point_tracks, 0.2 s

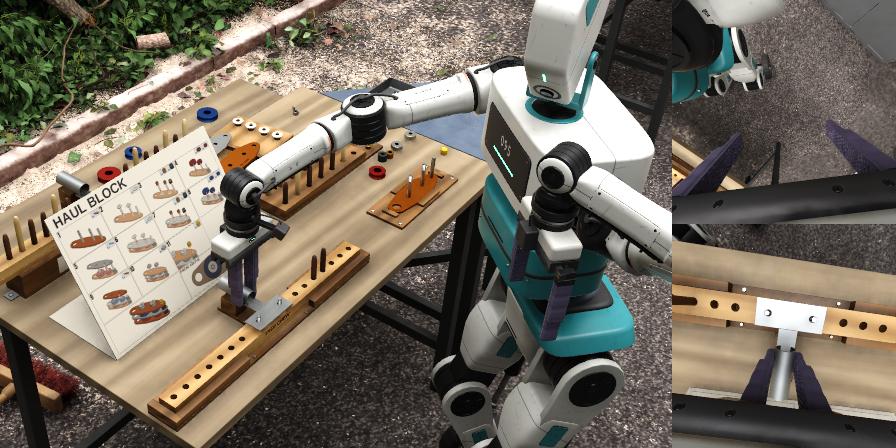R -182 139 1865, -4 79 61, -59 47 -65, 29. L 311 124 1493, -5 79 61, 21 61 -77, 128. Base. Camera 1319, 5 -79 -61
0: (241.8, 246.1, 1.791)
1: (250.9, 286.6, 1.881)
2: (234.6, 299.6, 1.849)
10: (545.2, 242.6, 1.420)
11: (549.2, 334.0, 1.436)
12: (514.8, 271.3, 1.550)
base: (0.000, 0.000, 0.000)

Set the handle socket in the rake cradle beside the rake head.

0: (241.9, 248.2, 1.795)
1: (246.2, 292.4, 1.874)
2: (239.6, 297.7, 1.861)
10: (545.3, 242.6, 1.420)
11: (549.3, 334.0, 1.436)
12: (514.9, 271.3, 1.550)
